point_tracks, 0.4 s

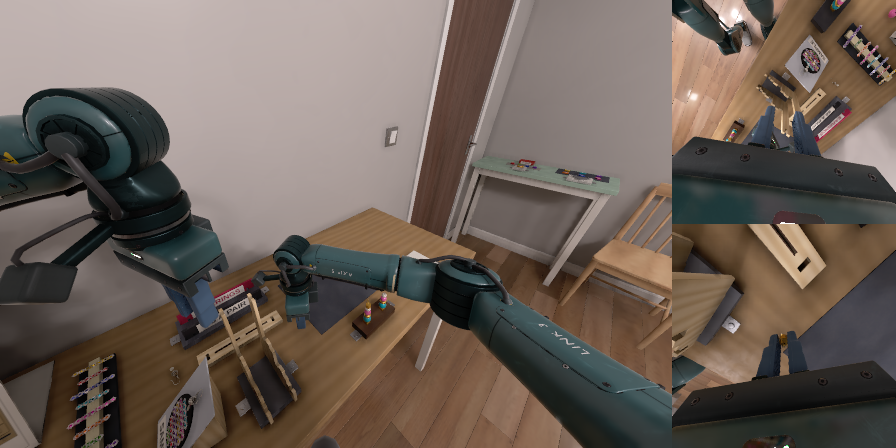R -86 238 554, 0 85 52, -13 -52 85, 11. L -175 108 282, 0 85 53, -91 -22 35, 26. Base. Camera 541, 0 -86 -52
0: (296.1, 284.7, 0.492)
1: (300.3, 324.9, 0.541)
2: (300.3, 313.8, 0.568)
10: (156.4, 229.2, 0.219)
11: (184.1, 302.3, 0.291)
12: (209.1, 315.3, 0.274)
base: (0.000, 0.000, 0.000)

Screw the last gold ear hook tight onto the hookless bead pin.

0: (307.5, 260.3, 0.466)
1: (311.3, 304.1, 0.517)
2: (309.9, 294.5, 0.541)
